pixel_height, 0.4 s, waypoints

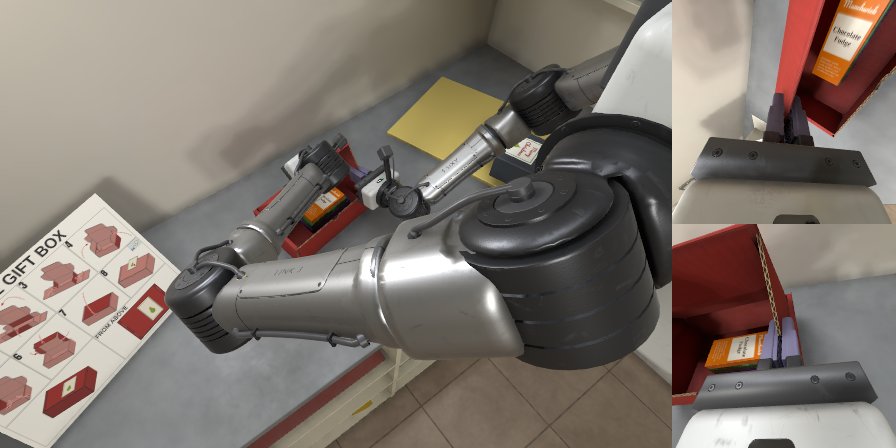R -16 775 653, -66 18 73, 74 3 67, 2. L -143 702 572, -43 79 44, 55 61 -57, 6. Base. Camera 880, -7 83 55, 100 8 0

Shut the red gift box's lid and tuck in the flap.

R355173107500500500498 L297183178500500500498 B500500500
